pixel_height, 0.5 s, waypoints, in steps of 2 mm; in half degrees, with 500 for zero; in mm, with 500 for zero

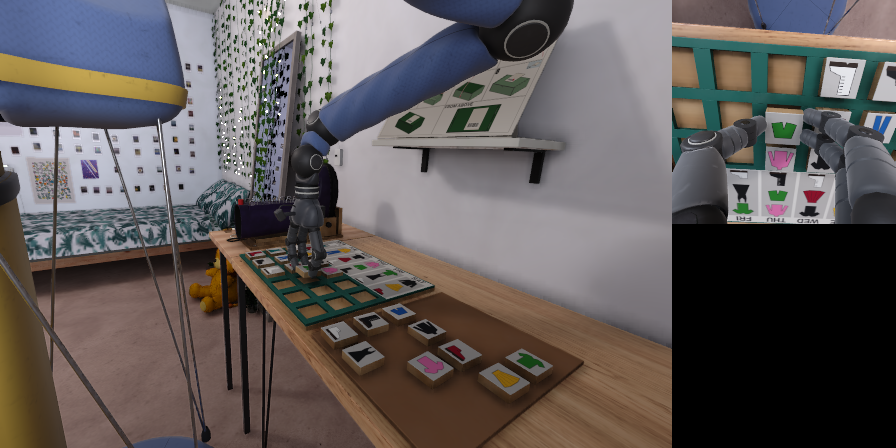R -66 291 747, 0 100 1, -54 0 84, 44, tips 0 -34 176, 15 33 178, -15 33 178. Camera 1083, 1 23 97, 100 -4 0

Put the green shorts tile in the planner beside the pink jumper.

R306267393500500500485t500521494i500483496m500482496
